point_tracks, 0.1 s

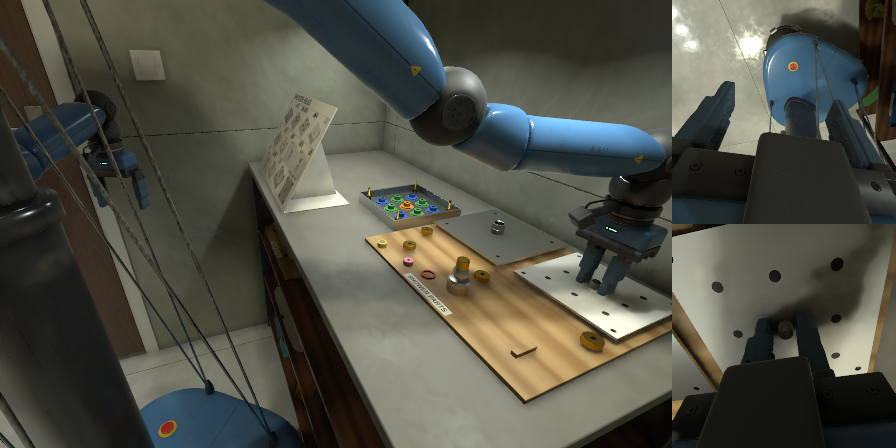R 454 100 570, -1 89 46, 39 43 -82, 27. L -531 -55 817, -1 89 45, 100 5 -7, 94. Base. Camera 377, 1 -89 -46
0: (623.9, 218.8, 0.515)
1: (581.7, 272.8, 0.589)
2: (609.4, 288.1, 0.551)
10: (108.5, 153.8, 0.762)
11: (144.7, 202.2, 0.813)
12: (101.4, 200.1, 0.821)
base: (0.000, 0.000, 0.000)

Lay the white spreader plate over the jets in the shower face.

0: (623.8, 218.7, 0.515)
1: (589.1, 277.0, 0.578)
2: (601.0, 283.5, 0.562)
10: (108.5, 153.8, 0.762)
11: (144.7, 202.3, 0.813)
12: (101.4, 200.1, 0.821)
